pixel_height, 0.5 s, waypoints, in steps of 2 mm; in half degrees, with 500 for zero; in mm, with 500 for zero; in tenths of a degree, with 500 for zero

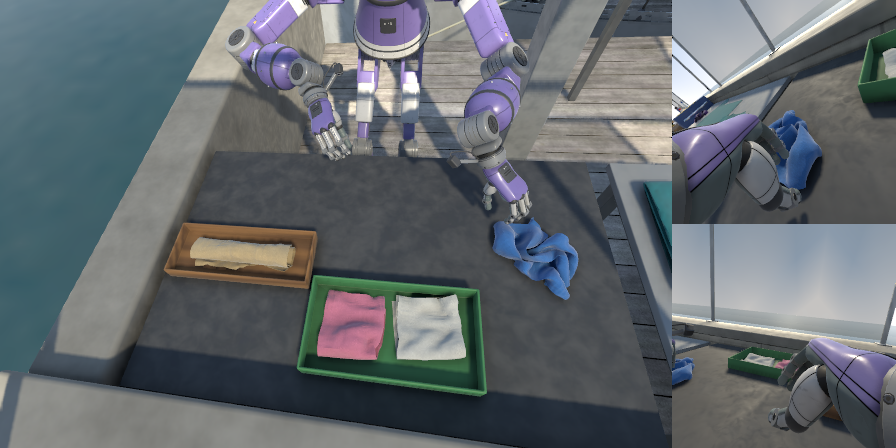R -45 678 649, 49 78 -39, -14 -38 -92, 34, tips 15 22 124, 21 71 125, 4 72 125, -13 72 122. L 328 776 489, 8 99 -9, -64 12 76, 43, tips 15 -18 124, 21 -76 125, 4 -76 125, -13 -76 122. Base. Camera 1647, -9 85 52, 99 11 0

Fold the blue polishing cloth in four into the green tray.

R345147485500500500501t500499500i500500500m500500500r500500500 L503221422502492502501t500500500i500500500m500500500r500501500
